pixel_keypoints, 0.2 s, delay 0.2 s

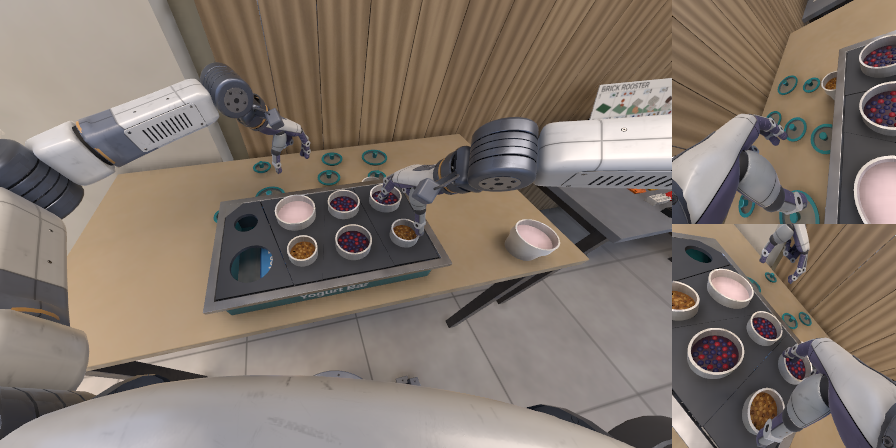R 139 -27 485, -1 62 78, -52 -67 53, 96, tips 15 -12 123, 24 105 125, 6 106 126, -10 41 66, -21 39 60. L -117 -170 598, -1 63 77, -65 59 -48, 77, tips 15 -1 124, 23 -93 125, 6 -93 126, -10 -40 66, -21 -40 59. Base. Camera 535, 0 -62 -78

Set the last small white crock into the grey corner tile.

R638398507633495506591445506t500500500i500500500m500500500r500500500l501500499 L494347554479420556509399538t500500500i500500500m500500500r500500500l500500500 B500500500
